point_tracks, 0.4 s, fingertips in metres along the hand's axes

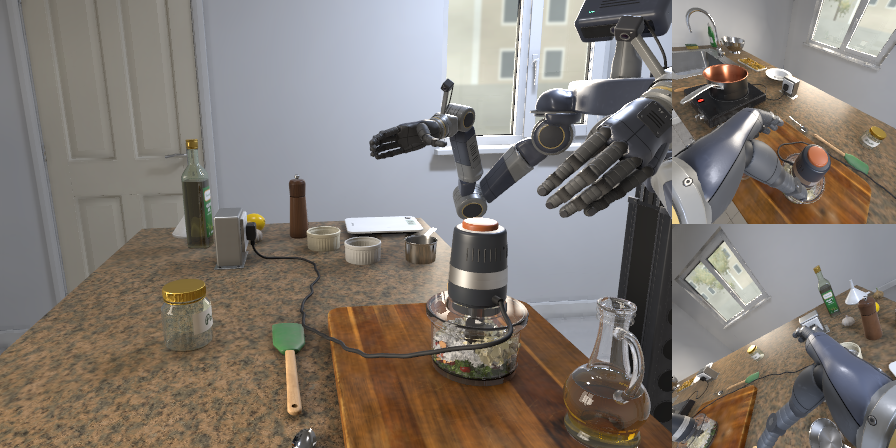R 167 -182 1215, -21 56 -80, -97 -4 24, 96, tips 15 -36 106, 21 130 107, 4 130 108, -12 131 105, -30 124 85. L 265 -49 621, -62 61 49, 46 -22 86, 96, tips 15 12 123, 21 -105 124, 4 -106 125, -12 -106 122, -28 -101 104. Camera 403, -2 -97 -25
0: (410.7, 124.9, 1.311)
1: (430.8, 145.7, 1.202)
2: (381.4, 145.7, 1.229)
3 thumb: (0.015, -0.036, 0.106)
4 index: (0.021, 0.130, 0.107)
5 middle: (0.004, 0.130, 0.108)
6 ring: (-0.012, 0.131, 0.105)
7 little: (-0.030, 0.124, 0.085)
10: (646.3, 110.2, 0.562)
11: (559.3, 174.9, 0.671)
12: (550.0, 190.1, 0.571)
13 thumb: (0.015, 0.012, 0.123)
14 index: (0.021, -0.105, 0.124)
15 middle: (0.004, -0.106, 0.125)
16 ring: (-0.012, -0.106, 0.122)
17 little: (-0.028, -0.101, 0.104)

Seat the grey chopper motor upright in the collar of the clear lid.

done
